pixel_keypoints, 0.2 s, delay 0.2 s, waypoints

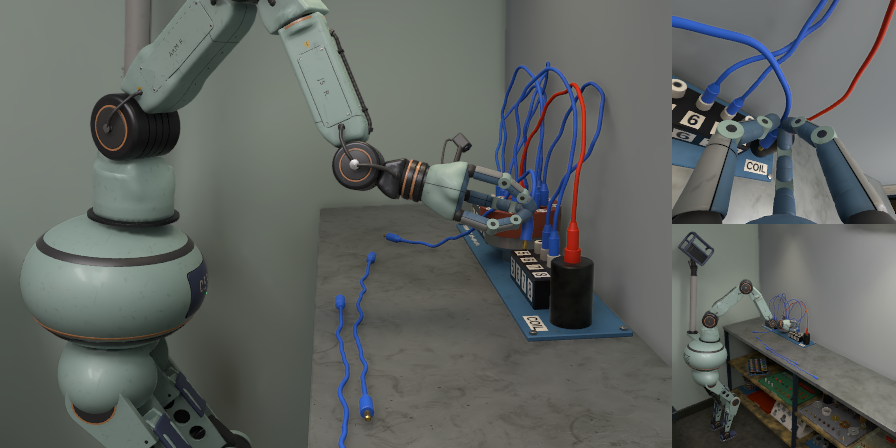R 274 -21 1108, 95 26 -17, -17 -1 -99, 1, tips 0 -14 146, 3 3 147, -6 4 143. Base. Camera 432, -5 -97 -25

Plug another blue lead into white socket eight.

R624463500705470504707476501t500519490i479487483m514491491 B500500500
